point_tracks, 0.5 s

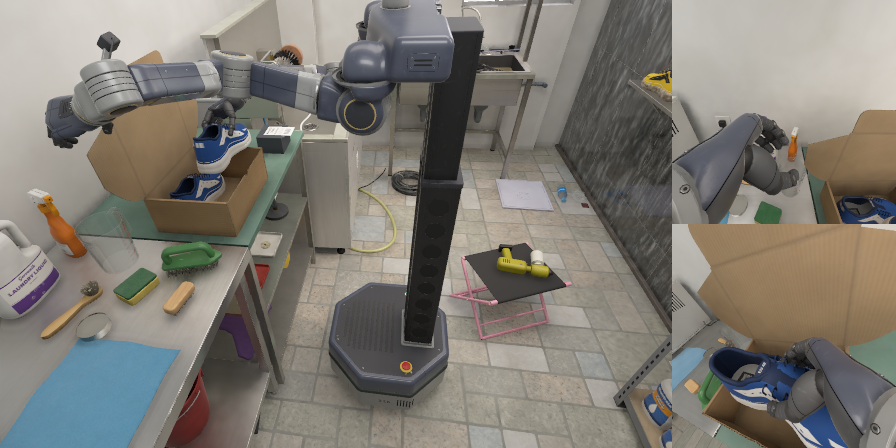R -375 -292 1192, 0 98 -18, -99 3 15, 59, tips 14 9 124, 21 81 125, 4 85 126, -13 89 122, -28 96 107. L -493 -192 747, -20 16 97, 98 3 20, 41, tips 15 -19 124, 21 -75 125, 4 -75 125, -12 -75 122, -27 -77 109. Base. Camera 1616, -5 -77 -64
0: (220.0, 97.5, 1.214)
1: (229.6, 131.1, 1.186)
2: (206.5, 132.8, 1.198)
3: (0.014, 0.009, 0.124)
4: (0.021, 0.081, 0.125)
5: (0.004, 0.085, 0.126)
6: (-0.013, 0.089, 0.122)
7: (-0.028, 0.096, 0.107)
10: (58.7, 98.6, 0.631)
11: (106.3, 128.7, 0.753)
12: (72.8, 126.2, 0.741)
13: (0.015, -0.019, 0.124)
14: (0.021, -0.075, 0.125)
15: (0.004, -0.075, 0.125)
16: (-0.012, -0.075, 0.122)
17: (-0.027, -0.077, 0.109)
base: (0.000, 0.000, 0.000)

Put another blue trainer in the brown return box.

0: (215.3, 108.3, 1.173)
1: (224.8, 143.2, 1.148)
2: (204.9, 145.1, 1.155)
3: (0.015, 0.042, 0.119)
4: (0.021, 0.065, 0.123)
5: (0.005, 0.073, 0.123)
6: (-0.012, 0.085, 0.122)
7: (-0.028, 0.093, 0.108)
10: (58.4, 98.7, 0.630)
11: (106.3, 128.8, 0.752)
12: (72.5, 126.3, 0.740)
13: (0.015, -0.018, 0.124)
